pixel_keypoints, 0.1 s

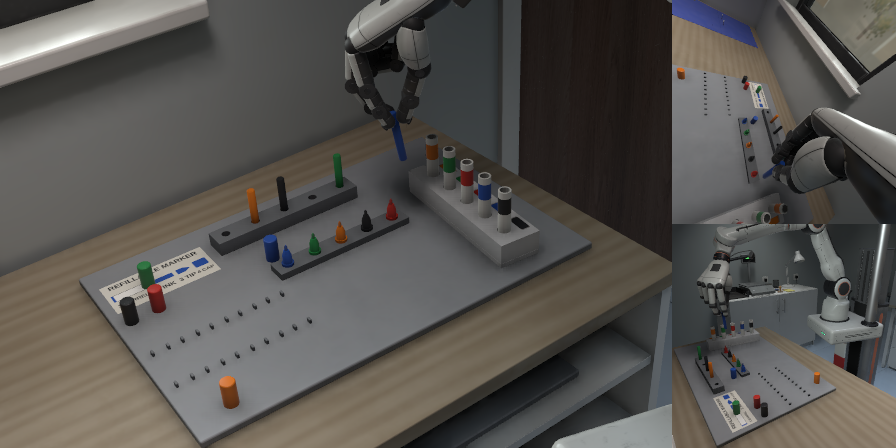R 81 -156 1375, 14 81 57, -97 1 24, 1, tips 21 55 177, 34 75 179, 9 80 178, -14 57 90, -30 56 81. Base. Camera 858, -9 -82 -56

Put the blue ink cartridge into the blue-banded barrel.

R581206481602327480590329479t500503499i499498499m500499499r500500500l501500501 B500500500
